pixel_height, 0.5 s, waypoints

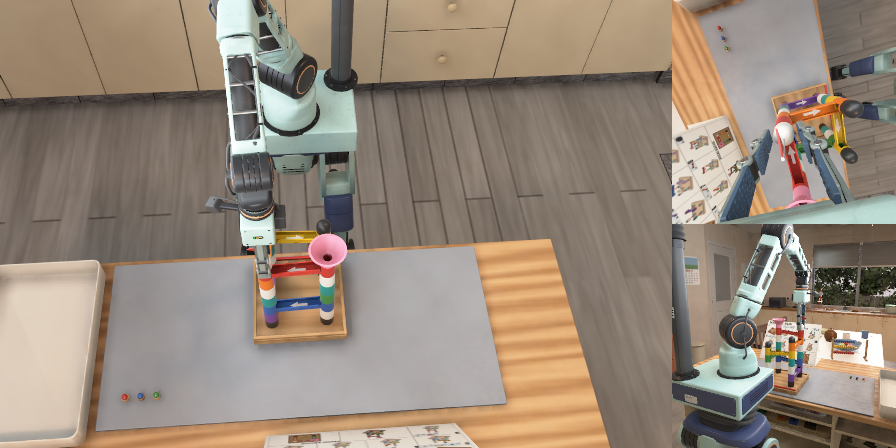R -129 1215 716, 0 100 -1, -7 1 100, 44. Base. Camera 1541, 1 83 55, 100 -1 0

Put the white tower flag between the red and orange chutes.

R260243385500500500500 B500500500
